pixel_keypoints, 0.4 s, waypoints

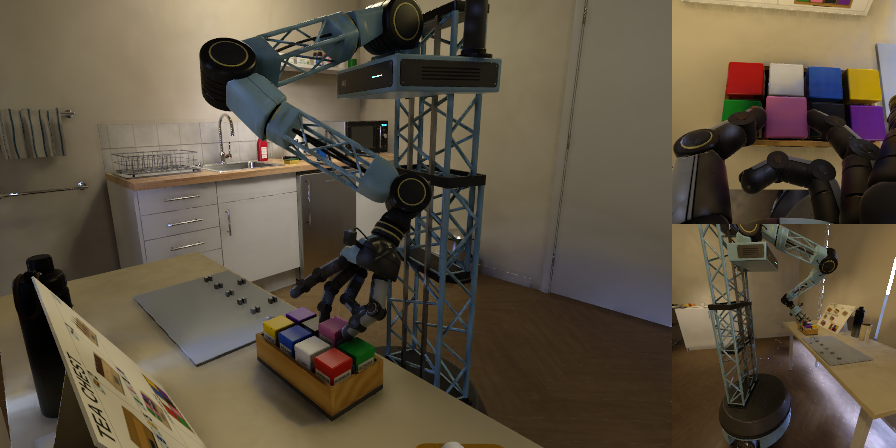R 7 182 751, -49 85 -19, -65 -21 73, 42, tips 0 -31 176, 30 115 165, 0 35 180, -30 -26 119. Base. Camera 481, -2 -97 -25

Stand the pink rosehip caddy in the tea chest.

R533560500519657487488630512t500483499i500501499m500510500r500500500 B500500500
